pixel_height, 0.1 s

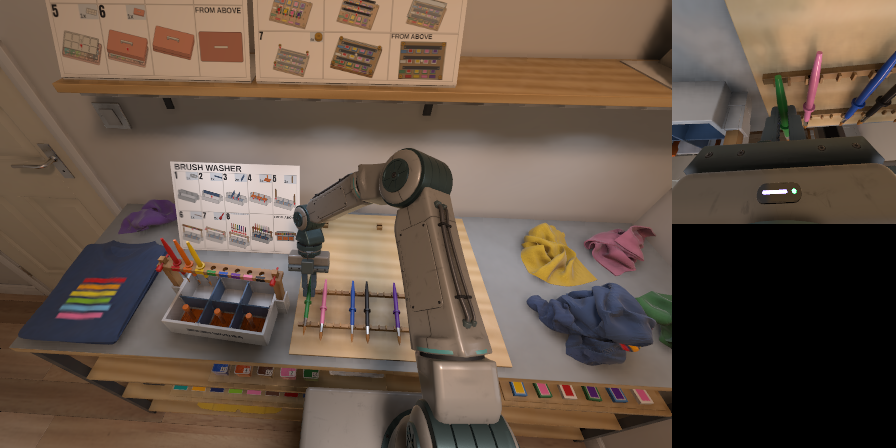R -77 743 446, -3 87 -49, 100 0 -6, 11. Base. Camera 802, 0 72 70, 100 0 0

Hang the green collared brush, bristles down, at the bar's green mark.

R307282105500500500489 B500500500
